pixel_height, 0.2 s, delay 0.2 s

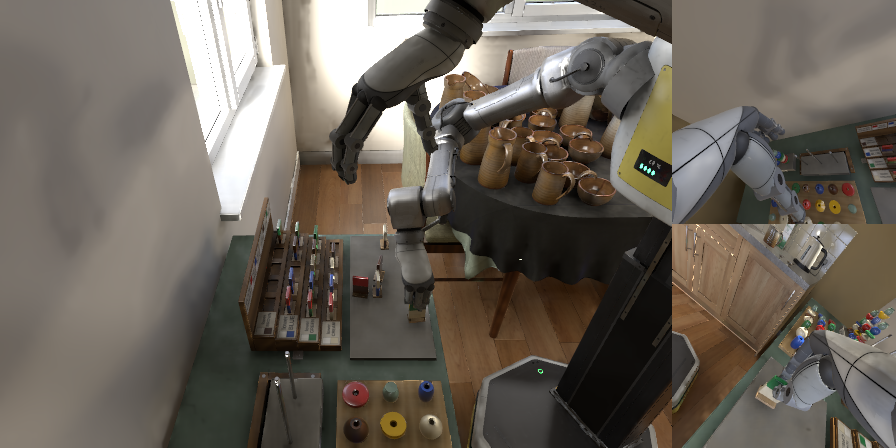R 164 805 679, 1 100 -4, 9 -4 -99, 0, tips 17 40 134, 17 59 136, 7 47 73, -11 44 65. L 53 290 489, 0 100 0, 91 0 41, 104, tips 9 10 133, 25 -112 135, 6 -113 135, -11 -113 131. Base. Camera 888, -2 64 77, 100 3 0

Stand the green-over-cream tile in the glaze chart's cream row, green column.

R404271145500542500501t501514495i502486495m500501495r500501497 L385151599 B500500500
